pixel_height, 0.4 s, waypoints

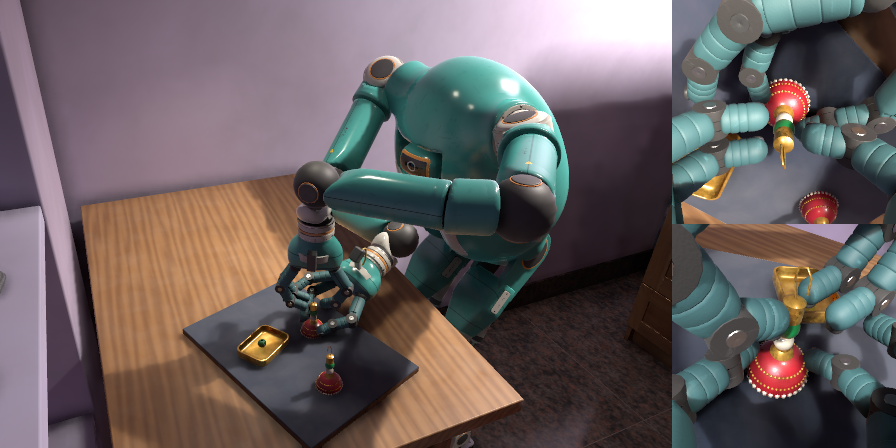R -15 626 770, -68 33 -66, -73 -22 64, 46, tips 0 -25 146, 12 57 146, -12 19 146. L -16 601 773, 0 100 0, 99 0 -12, 18, tips 0 19 130, 12 -17 131, -12 -17 131. Base. Camera 663, 2 49 87, 100 -4 0

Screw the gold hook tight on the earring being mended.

R313319036500500500485t500504499i500500500m500493498 L310306062500419500501t500500500i500500500m500500500
